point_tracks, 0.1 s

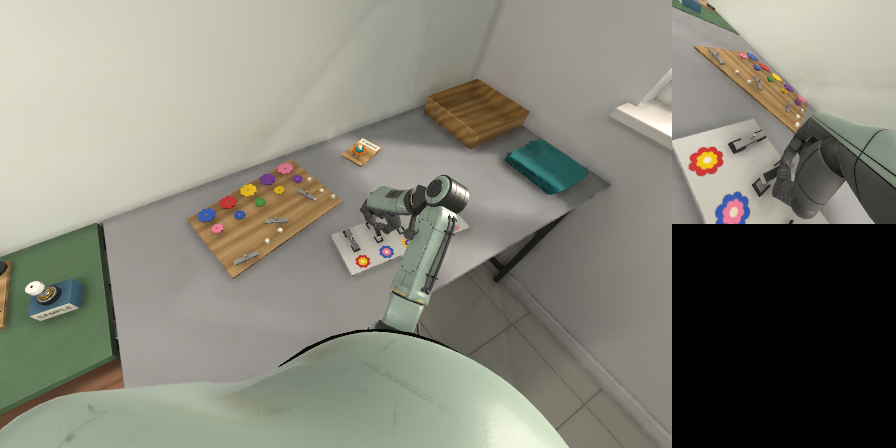R 116 4 858, -6 54 84, -75 -58 32, 0, tips 23 45 128, 25 65 131, 8 54 76, -13 52 68. Base. Head 24 54. Camera 741, 0 -59 -81
0: (383.6, 198.8, 0.757)
1: (378.1, 226.3, 0.855)
2: (372.6, 222.3, 0.861)
3: (0.023, 0.045, 0.128)
4: (0.025, 0.065, 0.131)
5: (0.008, 0.054, 0.076)
6: (-0.013, 0.052, 0.068)
base: (0.000, 0.000, 0.000)
head: (0.420, 0.944)

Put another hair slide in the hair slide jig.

3: (0.023, 0.050, 0.126)
4: (0.026, 0.061, 0.129)
